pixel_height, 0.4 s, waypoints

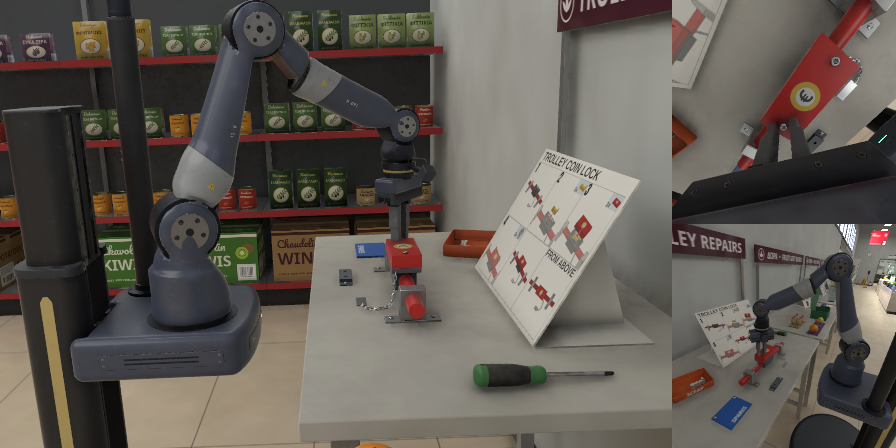R 120 323 1256, 0 100 0, -61 0 -79, 18. Base. Camera 432, -1 23 97, 100 4 0

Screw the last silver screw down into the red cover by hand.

R399233110500500500484 B500500500
